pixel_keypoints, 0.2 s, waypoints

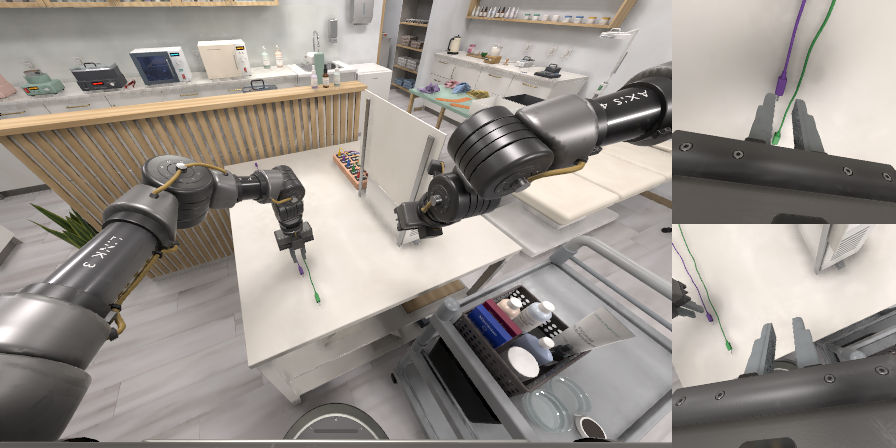R 171 3 533, -7 22 97, 99 -10 10, 21. L -125 112 760, 6 79 61, 91 -29 29, 21. Base. Head 0 45. Camera 690, 0 -71 -71

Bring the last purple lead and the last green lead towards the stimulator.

R595480500 L457517520468553518457559518 B500500500 E501500
